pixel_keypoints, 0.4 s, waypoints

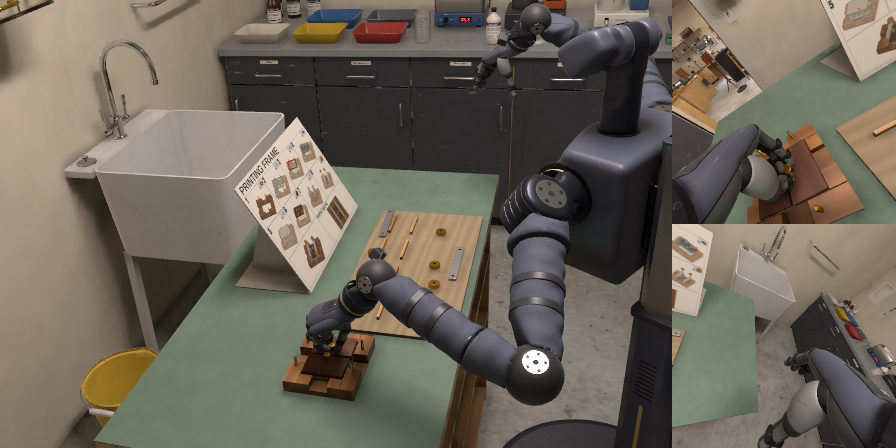R 419 -354 1907, 8 86 49, -65 -33 68, 96, tips 15 -12 123, 21 106 124, 4 106 125, -13 107 122, -28 104 102. L -9 239 1434, 9 80 59, 97 7 -24, 5, tips 15 -35 124, 24 -56 126, 6 -54 125, -10 -43 57, -22 -41 52. Base. Camera 966, -8 -86 -50

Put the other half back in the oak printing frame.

R658231500 L489610501503679500488676501t500503500i500497500m500497500r500500499l501499499 B500500499
